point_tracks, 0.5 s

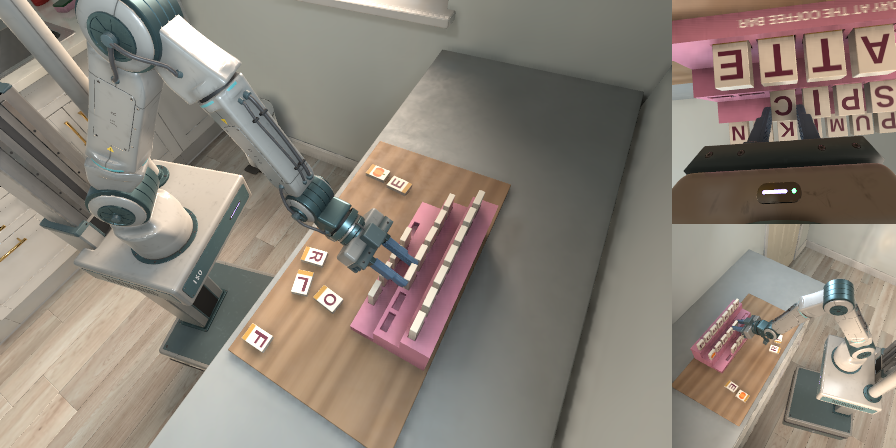R 130 88 658, 79 60 10, 52 -75 41, 35. Base. Camera 718, -11 -55 -83
0: (353.8, 231.5, 0.647)
1: (397.8, 281.9, 0.647)
2: (410.6, 258.4, 0.669)
base: (0.000, 0.000, 0.000)

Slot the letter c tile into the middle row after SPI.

0: (353.2, 232.1, 0.646)
1: (395.4, 285.8, 0.643)
2: (411.7, 255.8, 0.672)
